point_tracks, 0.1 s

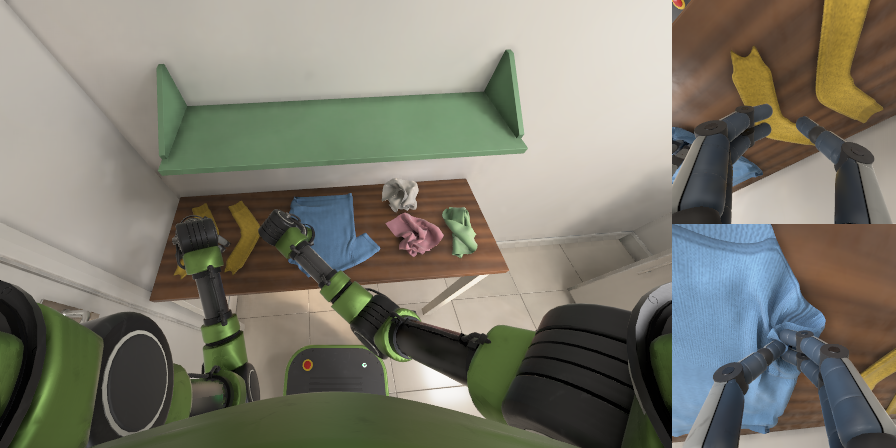R -130 90 872, -19 44 88, -91 25 -32, 0, tips 0 -7 146, 12 4 148, -12 3 147. L -374 52 789, -2 29 96, -81 -56 15, 26, tips 0 22 145, 12 -21 146, -12 -21 146. Base. Camera 1612, 0 -52 -85
0: (299.9, 235.3, 0.766)
1: (300.5, 248.0, 0.875)
2: (295.0, 249.6, 0.869)
3: (0.000, -0.007, 0.146)
4: (0.012, 0.004, 0.148)
5: (-0.012, 0.003, 0.147)
10: (197.0, 229.5, 0.675)
11: (211.0, 235.3, 0.793)
12: (221.8, 243.6, 0.786)
13: (0.000, 0.022, 0.145)
14: (0.012, -0.021, 0.146)
15: (-0.012, -0.021, 0.146)
base: (0.000, 0.000, 0.000)

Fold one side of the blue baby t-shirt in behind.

0: (300.2, 235.3, 0.766)
1: (300.9, 248.0, 0.875)
2: (295.2, 249.6, 0.868)
3: (0.000, 0.018, 0.132)
4: (0.012, -0.016, 0.136)
5: (-0.012, -0.017, 0.136)
10: (197.0, 229.4, 0.675)
11: (210.9, 235.2, 0.793)
12: (221.8, 243.5, 0.786)
15: (-0.012, -0.022, 0.146)
